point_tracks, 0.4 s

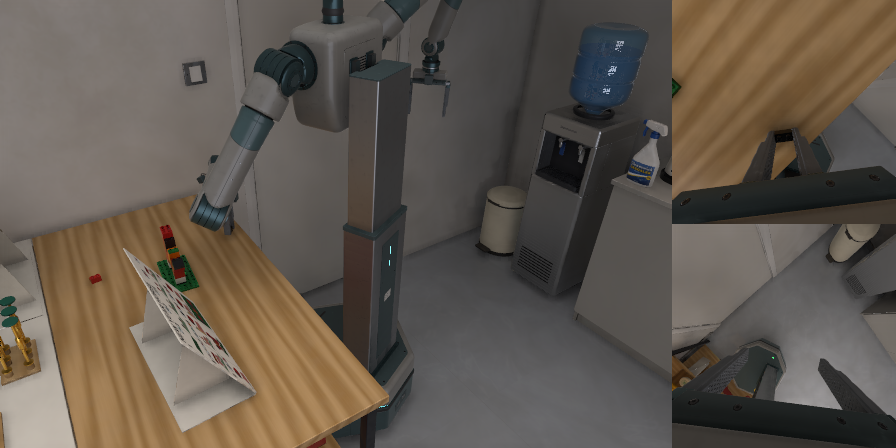R 365 -453 2049, 0 85 53, 96 14 -22, 128. L -395 17 1882, 0 85 53, 12 -52 84, 30. Base. Camera 1030, 0 -85 -53
0: (428.2, 81.3, 1.986)
1: (407.0, 109.2, 2.066)
2: (443.9, 112.6, 2.033)
10: (224.6, 199.4, 1.819)
11: (230.4, 224.1, 1.903)
12: (226.4, 231.3, 1.861)
base: (0.000, 0.000, 0.000)

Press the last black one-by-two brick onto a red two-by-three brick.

0: (428.2, 81.3, 1.986)
1: (407.0, 109.2, 2.066)
2: (443.8, 112.6, 2.033)
10: (218.4, 190.5, 1.777)
11: (223.5, 218.3, 1.849)
12: (221.5, 221.1, 1.832)
